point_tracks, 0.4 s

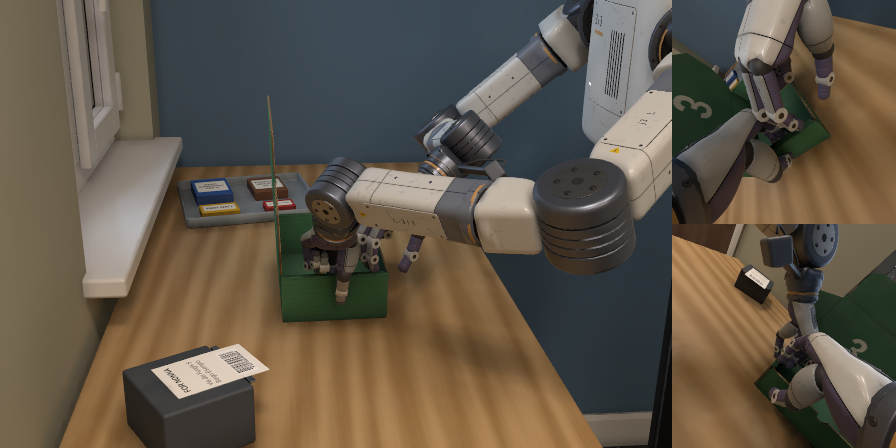R 78 57 1280, -21 95 22, -88 -8 -48, 40, tips 15 19 125, 24 75 125, 6 75 125, -10 40 66, -21 39 60. L 5 104 1271, -2 93 36, 10 36 -93, 4, tips 16 -38 121, 22 -57 124, 6 -57 122, -10 -44 55, -22 -42 51. Base. Camera 579, 0 -94 -35
0: (405.6, 183.4, 1.253)
1: (404.4, 262.5, 1.294)
2: (369.9, 260.1, 1.265)
3: (0.015, 0.019, 0.125)
4: (0.024, 0.075, 0.125)
5: (0.006, 0.075, 0.125)
6: (-0.010, 0.040, 0.066)
7: (-0.021, 0.039, 0.060)
10: (340.7, 217.3, 1.228)
11: (339.4, 297.0, 1.260)
12: (337.7, 289.9, 1.282)
13: (0.016, -0.038, 0.121)
14: (0.022, -0.057, 0.124)
15: (0.006, -0.057, 0.122)
16: (-0.010, -0.044, 0.055)
17: (-0.022, -0.042, 0.051)
base: (0.000, 0.000, 0.000)

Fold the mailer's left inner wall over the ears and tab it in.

0: (401.5, 165.7, 1.262)
1: (415.3, 246.0, 1.315)
2: (350.7, 240.5, 1.265)
3: (0.015, -0.004, 0.125)
4: (0.024, 0.103, 0.124)
5: (0.006, 0.101, 0.125)
10: (339.1, 220.0, 1.230)
11: (338.6, 300.5, 1.259)
12: (336.4, 291.4, 1.287)
13: (0.016, -0.034, 0.121)
14: (0.023, -0.061, 0.124)
15: (0.006, -0.061, 0.122)
16: (-0.010, -0.043, 0.056)
